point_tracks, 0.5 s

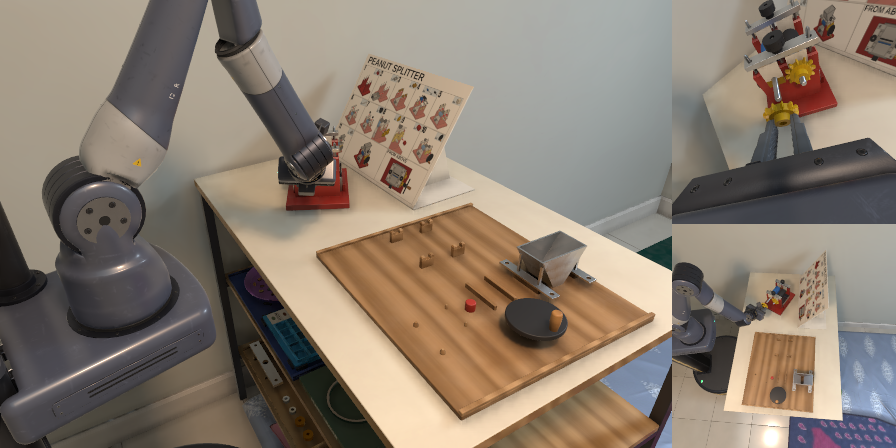R -64 -91 1089, -7 13 99, 100 3 7, 20. Base. Camera 1423, -3 -86 -51
0: (306.3, 167.8, 0.970)
1: (296.1, 180.5, 1.087)
2: (314.8, 181.2, 1.090)
base: (0.000, 0.000, 0.000)

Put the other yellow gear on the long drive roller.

0: (304.1, 168.7, 0.978)
1: (299.5, 180.6, 1.097)
2: (308.6, 181.1, 1.098)
